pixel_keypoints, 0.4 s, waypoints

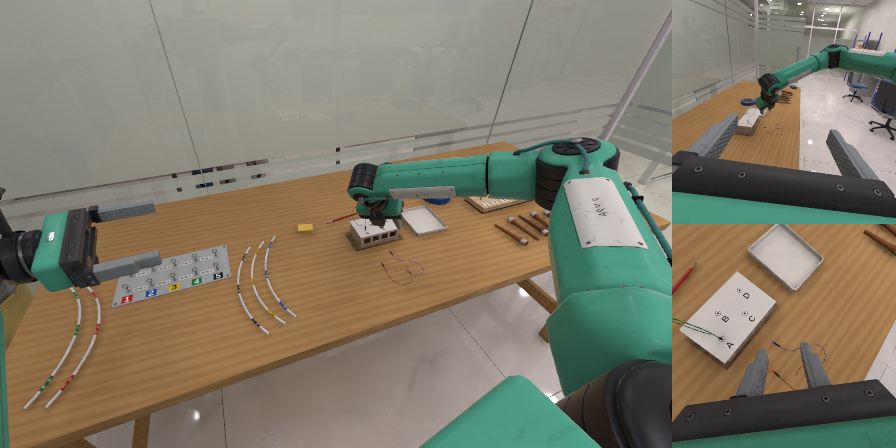R 152 0 851, 41 44 80, 88 3 -47, 40. L -282 11 455, 89 -22 41, 45 62 -64, 110. Camera 654, 0 -79 -61

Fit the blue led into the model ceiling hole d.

R561450523549499495571499517 L212541500316555500311472500
